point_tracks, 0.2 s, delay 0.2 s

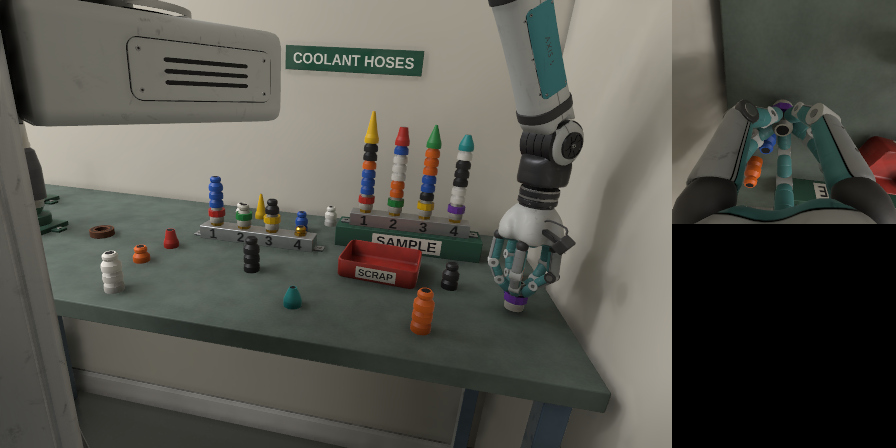R 321 109 705, -5 94 33, -59 -30 75, 17, tips 0 -16 145, 14 -5 146, 9 12 146, -10 15 146, -18 -6 145. Base. Camera 1231, 6 -94 -33
0: (531.5, 220.4, 0.665)
1: (526.7, 289.0, 0.691)
2: (507.2, 280.3, 0.719)
3: (0.000, -0.016, 0.145)
4: (0.014, -0.005, 0.146)
5: (0.009, 0.012, 0.146)
6: (-0.010, 0.015, 0.146)
7: (-0.018, -0.006, 0.145)
base: (0.000, 0.000, 0.000)

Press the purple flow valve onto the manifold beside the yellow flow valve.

0: (501.0, 189.1, 0.678)
1: (497.0, 257.6, 0.704)
2: (479.7, 250.1, 0.732)
3: (0.000, 0.009, 0.128)
4: (-0.018, 0.006, 0.117)
5: (-0.013, -0.017, 0.117)
6: (0.011, -0.016, 0.118)
7: (0.016, 0.006, 0.118)
